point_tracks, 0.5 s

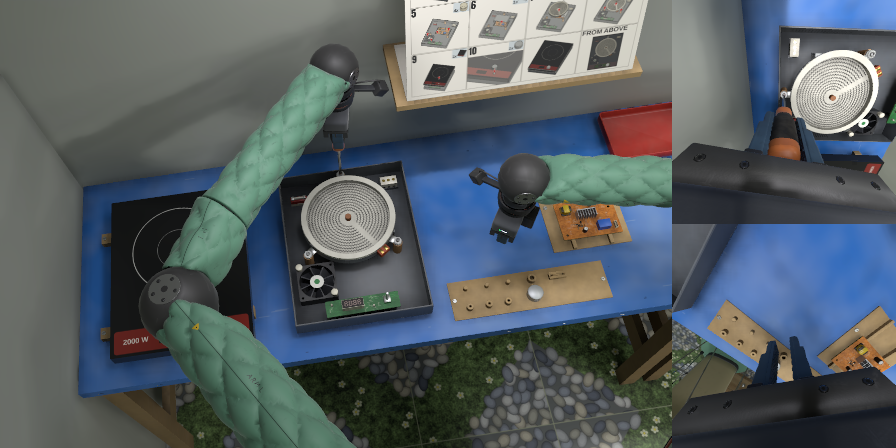R 337 17 1437, 5 46 89, 44 -81 39, 17. L 6 -179 1463, 4 46 89, -6 89 -46, 29. Base. Camera 1415, -5 -46 -89
0: (514.2, 202.2, 1.331)
1: (500.6, 239.2, 1.430)
2: (507.2, 224.0, 1.444)
10: (335.3, 98.4, 1.357)
11: (337.3, 144.7, 1.452)
12: (338.6, 124.7, 1.475)
base: (0.000, 0.000, 0.000)

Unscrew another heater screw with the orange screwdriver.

0: (514.1, 202.2, 1.331)
1: (500.5, 239.2, 1.430)
2: (507.0, 223.9, 1.445)
10: (334.0, 98.9, 1.361)
11: (340.8, 137.4, 1.464)
12: (332.8, 132.9, 1.470)
